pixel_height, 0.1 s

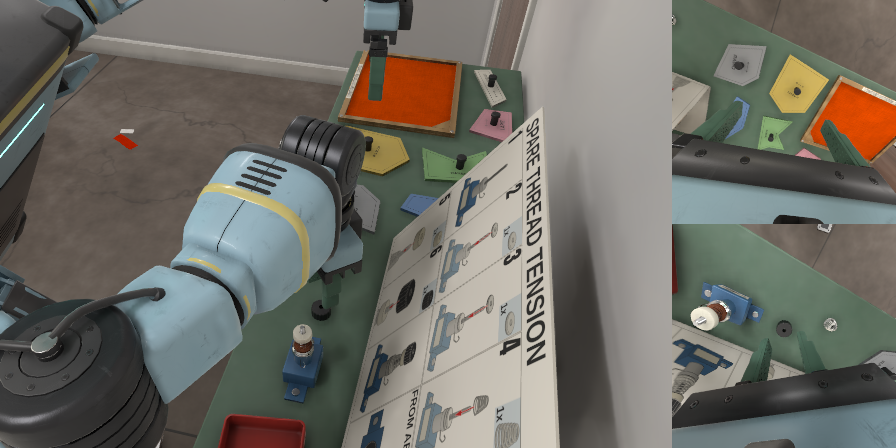R -3 542 451, 1 100 1, -45 -1 89, 37. L 74 422 786, 0 100 0, 6 0 100, 110. Camera 602, 2 69 72, 100 -3 0

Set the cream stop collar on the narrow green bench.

R319276091500500500500 L375072180
